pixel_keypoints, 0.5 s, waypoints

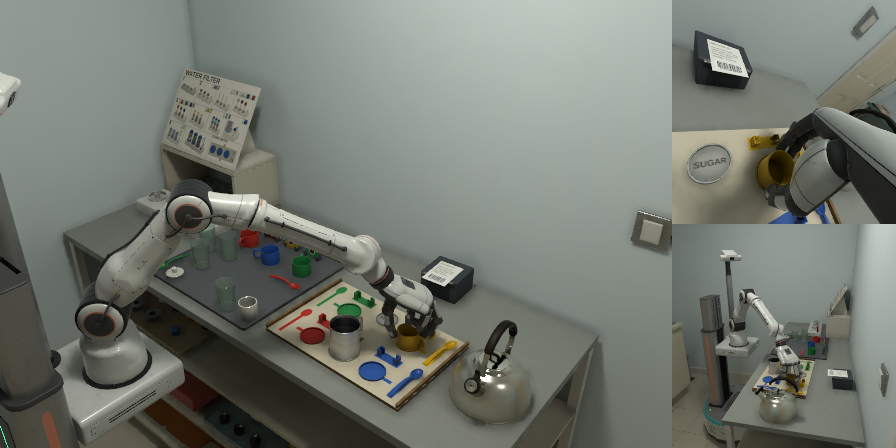R 192 281 1684, 1 88 48, 100 -5 7, 56, tips 21 26 177, 34 104 178, 9 103 178, -14 61 79, -31 60 72. Base. Camera 1113, -1 -88 -48

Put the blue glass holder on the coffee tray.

R574602500554660500589656500t500492500i500510500m500511500r500497508l500497507 B500500500
